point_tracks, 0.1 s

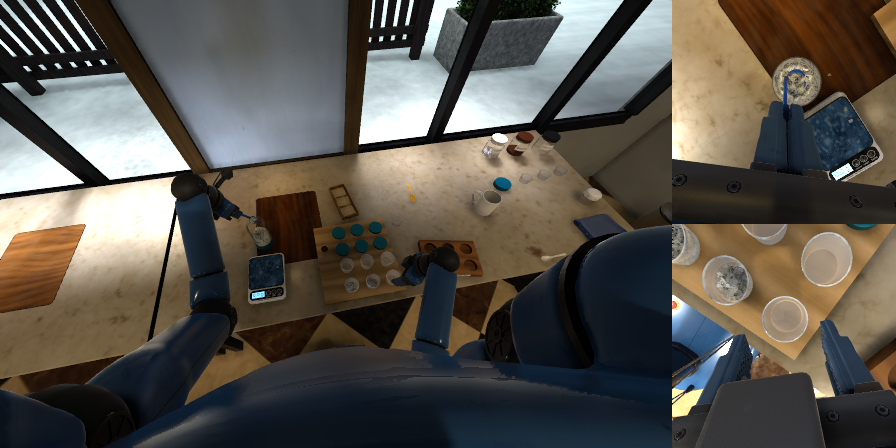R 229 175 858, -28 35 89, 57 -69 45, 66. L -332 -36 812, 11 23 97, 82 53 -22, 6. Base. Head -10 57. Camera 922, 0 -54 -84
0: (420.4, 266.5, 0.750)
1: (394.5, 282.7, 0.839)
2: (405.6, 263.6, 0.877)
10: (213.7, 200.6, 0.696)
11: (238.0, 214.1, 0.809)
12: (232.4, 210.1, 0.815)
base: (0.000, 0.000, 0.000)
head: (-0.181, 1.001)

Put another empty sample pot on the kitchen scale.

0: (417.2, 267.5, 0.766)
1: (392.1, 283.3, 0.854)
2: (403.1, 264.5, 0.892)
10: (213.7, 200.6, 0.696)
11: (237.4, 213.6, 0.810)
12: (233.0, 210.5, 0.814)
head: (-0.181, 1.000)
